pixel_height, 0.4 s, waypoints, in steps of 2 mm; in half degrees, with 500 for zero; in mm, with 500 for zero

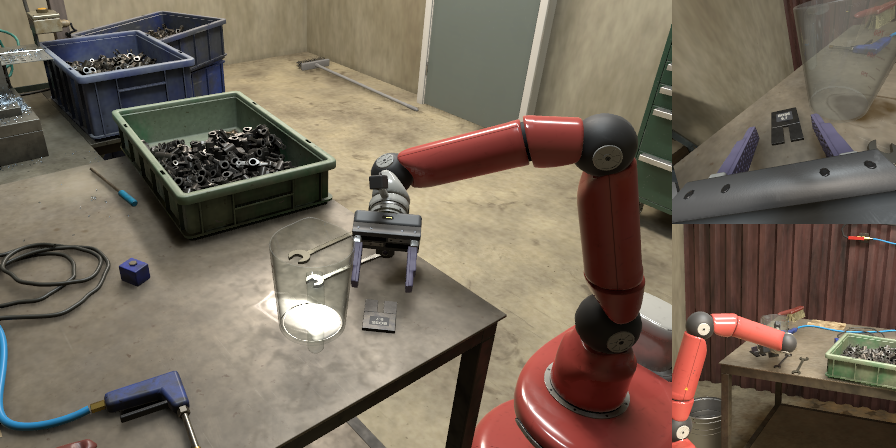R 83 544 738, -12 39 -91, -99 0 13, 73. Camera 1359, 1 51 86, 100 -2 0

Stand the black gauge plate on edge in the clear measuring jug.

R381296394500500500500
